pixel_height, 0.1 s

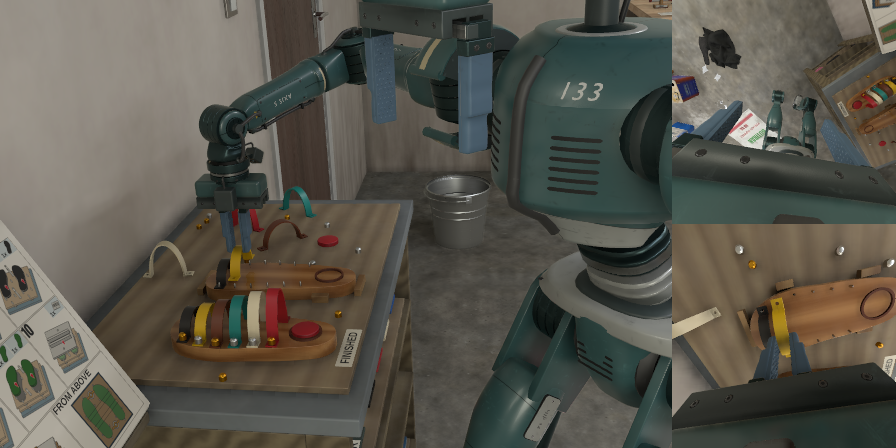R -203 511 1187, 0 100 0, 98 0 -18, 16. L 61 162 603, 0 100 0, -50 0 87, 110. Base. Camera 605, -3 38 93, 100 7 0

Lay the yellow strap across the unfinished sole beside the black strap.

R238245091500500500496 L424120443 B500500500
